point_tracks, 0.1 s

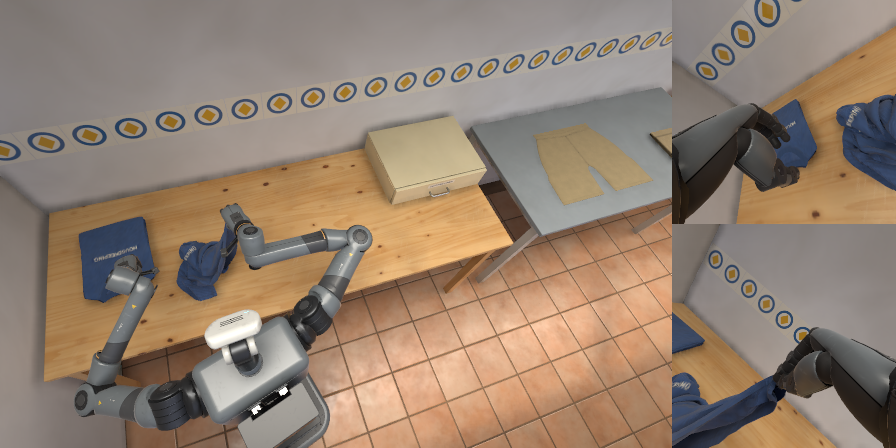R -373 -11 1307, -30 13 95, -45 -89 -2, 0, tips 14 43 123, 23 45 123, 6 53 124, -13 47 121. L -694 175 1318, -9 49 87, 54 76 -37, 39, tips 17 -19 123, 26 -75 125, 6 -75 124, -15 -75 121. Base. Camera 2379, 8 -49 -87
0: (229.4, 214.5, 1.194)
1: (229.7, 222.3, 1.307)
2: (227.0, 217.2, 1.307)
3: (0.014, 0.043, 0.123)
4: (0.023, 0.045, 0.123)
5: (0.006, 0.053, 0.124)
6: (-0.013, 0.047, 0.121)
10: (124.7, 258.7, 1.214)
11: (141.3, 279.3, 1.307)
12: (135.5, 265.7, 1.329)
13: (0.017, -0.019, 0.123)
14: (0.026, -0.075, 0.125)
15: (0.006, -0.075, 0.124)
16: (-0.015, -0.075, 0.121)
base: (0.000, 0.000, 0.000)

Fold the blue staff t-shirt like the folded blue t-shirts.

0: (229.4, 214.5, 1.194)
1: (229.7, 222.2, 1.307)
2: (227.1, 217.1, 1.307)
3: (0.022, 0.077, 0.105)
4: (0.022, 0.028, 0.114)
5: (0.006, 0.043, 0.119)
6: (-0.012, 0.047, 0.121)
10: (129.8, 257.2, 1.239)
11: (144.7, 277.3, 1.332)
12: (140.9, 264.3, 1.354)
13: (0.017, -0.020, 0.123)
14: (0.026, -0.072, 0.125)
15: (0.006, -0.074, 0.124)
16: (-0.015, -0.073, 0.121)
